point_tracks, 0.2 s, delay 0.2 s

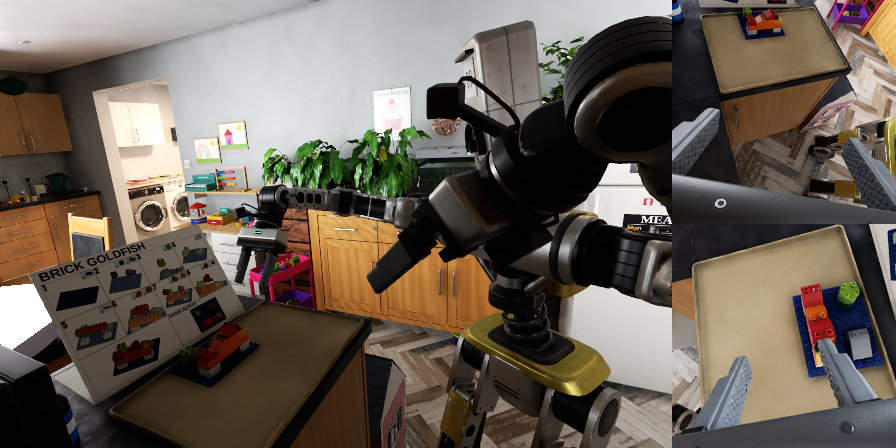R -193 128 815, -20 93 -30, -89 -5 45, 60. L 90 36 358, -35 52 78, 82 -23 52, 110. Base. Camera 1413, -7 -97 -25
0: (264.5, 229.8, 0.852)
1: (264.8, 281.2, 0.797)
2: (237.1, 277.0, 0.833)
10: (512.6, 187.3, 0.265)
11: (465.8, 242.7, 0.392)
12: (375.3, 279.2, 0.325)
base: (0.000, 0.000, 0.000)

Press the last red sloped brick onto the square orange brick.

done
